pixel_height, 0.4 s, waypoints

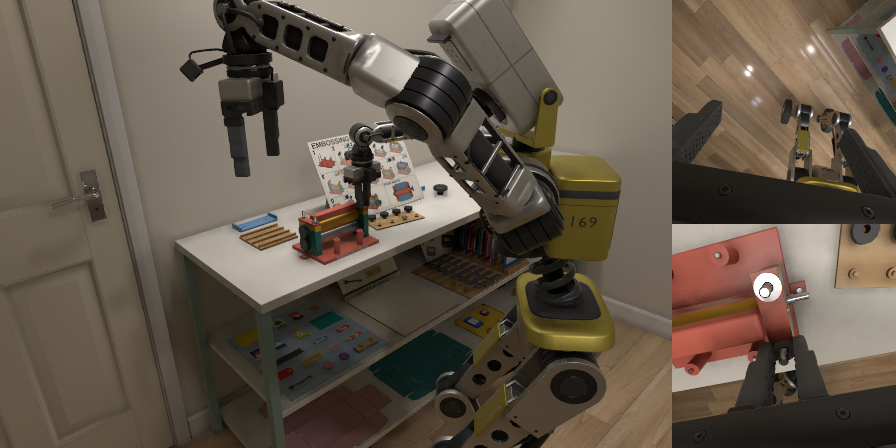R 60 500 1379, 0 100 0, 77 0 64, 18. L -127 180 722, 0 100 0, 25 0 97, 110. Base. Camera 622, -2 38 93, 100 5 0

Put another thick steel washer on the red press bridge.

R362202121500500500513 L258157442 B500500500
